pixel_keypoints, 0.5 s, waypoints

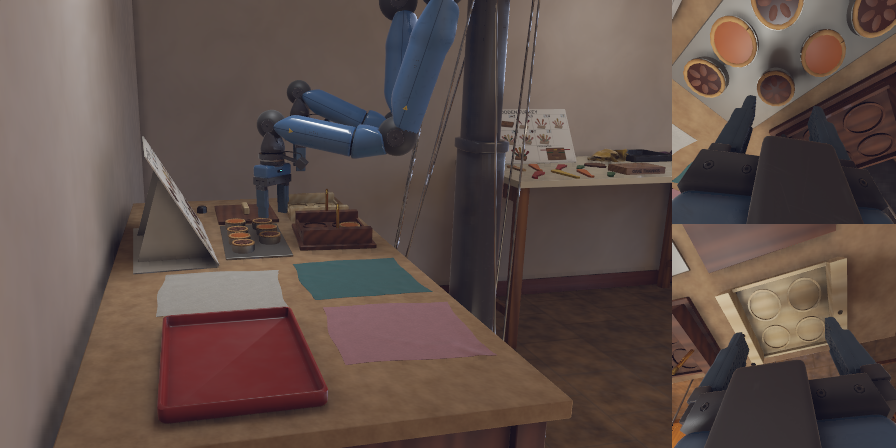R -116 -187 2023, -1 97 24, -14 -24 96, 94. L -165 -35 1681, -1 97 24, 59 -19 78, 65. Base. Camera 460, 1 -97 -24

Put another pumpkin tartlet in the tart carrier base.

R462353500 L405421488417484488395494488 B501499500
